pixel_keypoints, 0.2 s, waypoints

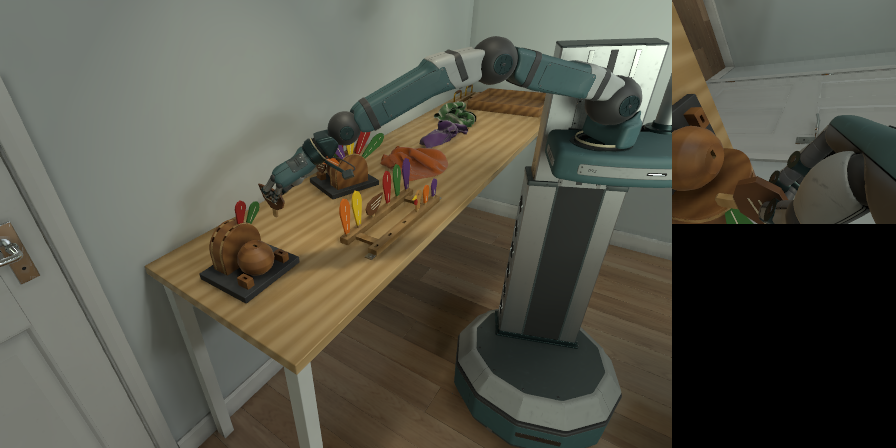R -150 -71 986, -48 47 74, -69 32 -65, 2, tips 15 35 124, 24 51 126, 6 53 124. Base. Camera 653, -7 -85 -52

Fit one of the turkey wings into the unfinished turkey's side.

R458430510441469508437472513t503510497i500500499m500496498
